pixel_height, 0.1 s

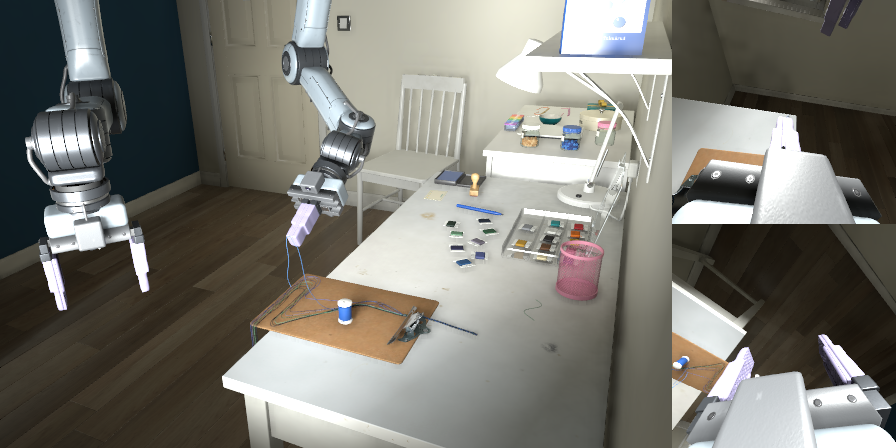R -331 371 677, 0 100 0, -91 0 -41, 94. L -85 404 905, -41 50 -76, -88 0 47, 0. Base. Camera 611, -1 39 92, 100 4 0

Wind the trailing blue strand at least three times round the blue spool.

L302241204500500500500 B500500500
